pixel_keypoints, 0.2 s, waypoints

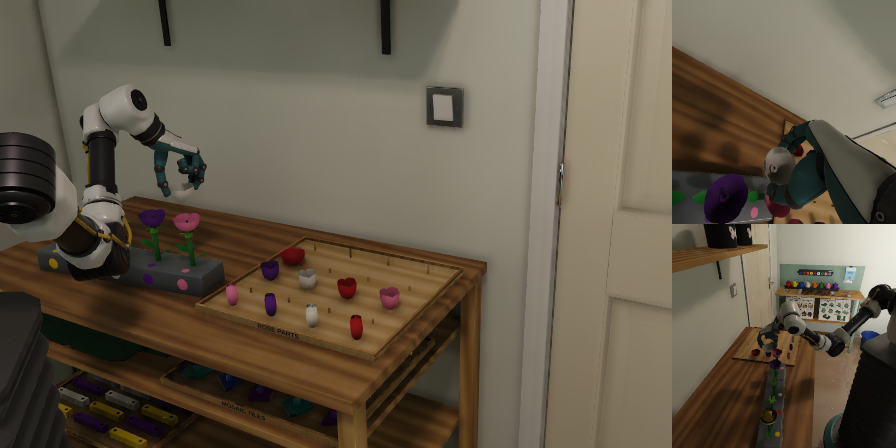R -333 -81 1556, 6 93 36, 72 -30 63, 50, tips 15 12 124, 23 77 125, 6 77 125, -9 41 61, -21 40 55. Base. Camera 693, -5 -93 -37

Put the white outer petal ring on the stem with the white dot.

R311360507308447509331436504t500505500i500498500m500497499r500500500l500500500 B500500500
